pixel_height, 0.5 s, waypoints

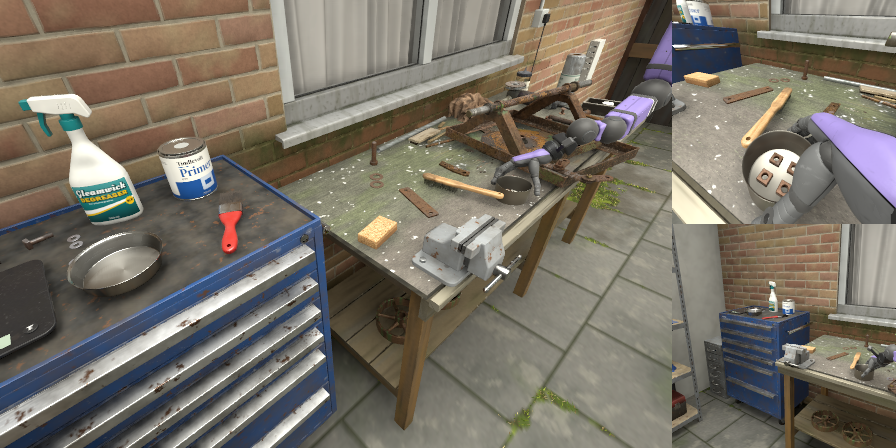R 540 562 933, -34 84 -43, -78 1 62, 93, tips 15 -20 118, 21 110 116, 4 111 119, -12 111 117, -29 108 94. Base. Camera 601, -2 59 81, 100 4 0

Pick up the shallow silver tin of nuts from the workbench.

R512187038t500510503i500489505m500489505r500487503l501490507
